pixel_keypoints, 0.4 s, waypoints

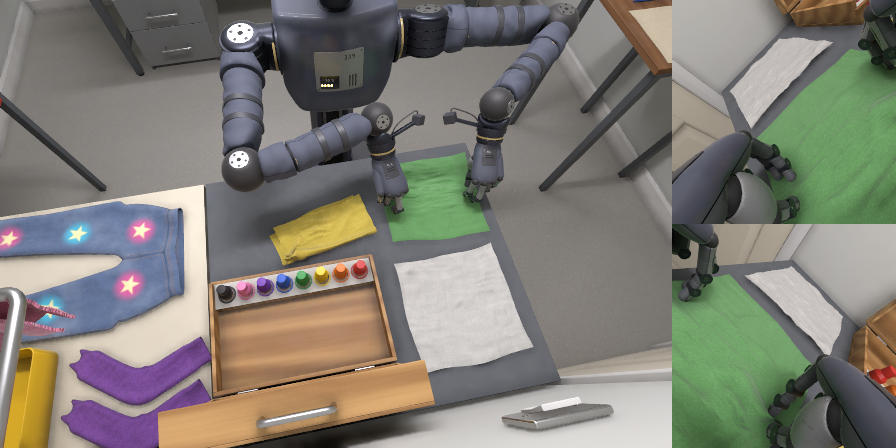R 146 -70 962, 1 41 91, 38 84 -39, 17, tips 15 30 125, 23 48 125, 6 76 125, -10 41 66, -21 39 59. L 349 -96 972, 1 41 91, 3 -91 41, 19, tips 15 -34 125, 24 -62 125, 7 -74 125, -10 -40 66, -21 -39 60. Base. Camera 863, -1 -42 -91

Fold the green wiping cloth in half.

R561422501553455498557464504t501512497i499496499m500495499r500500497l501500498 L647407501630440497631451504t501491497i499505499m500505499r500500497l501500497 B500500500
